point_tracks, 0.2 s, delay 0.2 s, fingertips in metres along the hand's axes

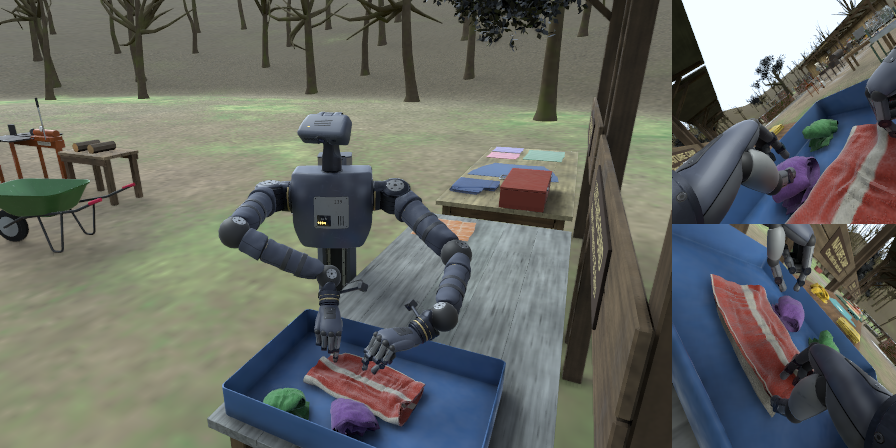R -2 372 1272, 2 97 22, 0 22 -97, 15, tips 15 26 124, 15 68 126, 6 44 74, -10 40 66, -22 39 59. L 85 351 1090, -52 85 5, 75 43 50, 6, tips 15 -32 124, 16 -62 126, 6 -44 74, -10 -40 66, -21 -39 59. Base. Camera 1616, -2 -94 -34
0: (333.4, 313.9, 1.246)
1: (334.3, 349.7, 1.289)
2: (334.4, 355.9, 1.255)
3 thumb: (0.015, 0.026, 0.124)
4 index: (0.015, 0.068, 0.126)
5 middle: (0.006, 0.044, 0.074)
6 ring: (-0.010, 0.040, 0.066)
7 little: (-0.022, 0.039, 0.059)
10: (395.4, 324.9, 1.084)
11: (373.5, 367.4, 1.097)
12: (366.0, 364.7, 1.084)
13 thumb: (0.015, -0.032, 0.124)
14 index: (0.016, -0.062, 0.126)
15 middle: (0.006, -0.044, 0.074)
16 ring: (-0.010, -0.040, 0.066)
17 little: (-0.021, -0.039, 0.059)
base: (0.000, 0.000, 0.000)

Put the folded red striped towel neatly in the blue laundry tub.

0: (333.9, 315.8, 1.247)
1: (334.4, 352.7, 1.284)
2: (334.5, 357.3, 1.258)
3 thumb: (0.015, 0.031, 0.124)
4 index: (0.015, 0.060, 0.126)
6 ring: (-0.010, 0.041, 0.066)
7 little: (-0.021, 0.039, 0.060)
10: (395.5, 324.9, 1.084)
11: (373.6, 367.5, 1.097)
12: (366.0, 364.7, 1.084)
14 index: (0.015, -0.062, 0.126)
16 ring: (-0.010, -0.041, 0.066)
